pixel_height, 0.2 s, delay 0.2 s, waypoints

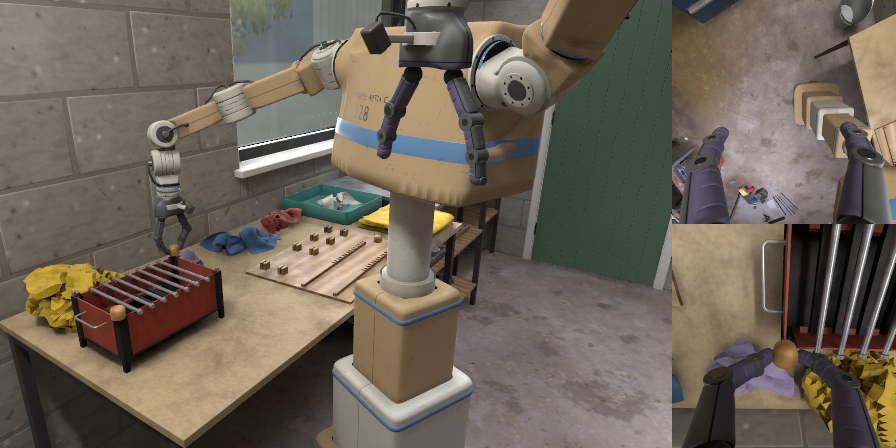R -437 513 1227, -1 100 -2, -56 -2 -83, 22, tips 0 -18 144, 0 20 146. L 102 112 533, 0 100 0, -55 0 84, 126, tips 0 75 146, 0 -74 147. Base. Camera 672, 0 34 94, 100 -1 0

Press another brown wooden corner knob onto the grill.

R174250148500500500486t500536478i500448460 L427158559500500500500 B501500500
